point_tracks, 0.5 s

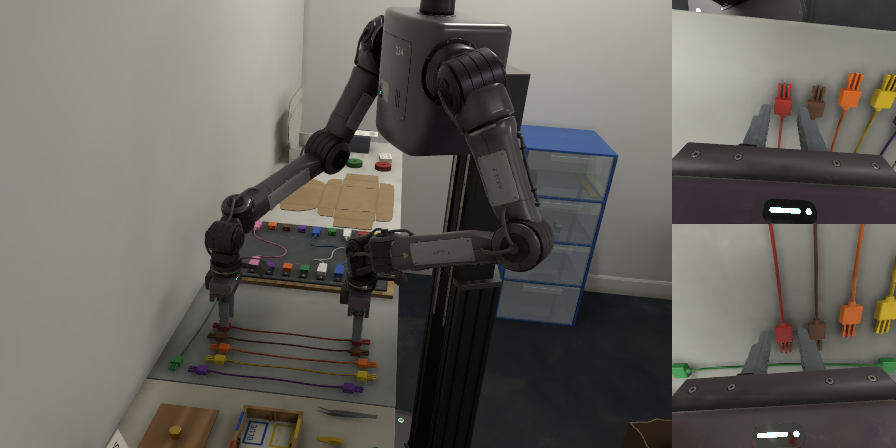R -256 218 1456, -6 90 42, -11 41 -90, 32. L 49 247 1433, -6 91 41, -11 40 -91, 32. Base. Camera 852, 6 -91 -42
0: (225.1, 271.2, 1.406)
1: (228.7, 309.9, 1.480)
2: (222.8, 322.0, 1.433)
10: (360.4, 285.1, 1.383)
11: (355.5, 336.7, 1.409)
12: (357.3, 324.1, 1.456)
base: (0.000, 0.000, 0.000)

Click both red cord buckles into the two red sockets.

0: (225.3, 279.5, 1.413)
1: (228.8, 317.6, 1.487)
2: (222.9, 329.9, 1.440)
10: (359.9, 293.5, 1.390)
11: (355.0, 344.5, 1.417)
12: (356.6, 331.6, 1.464)
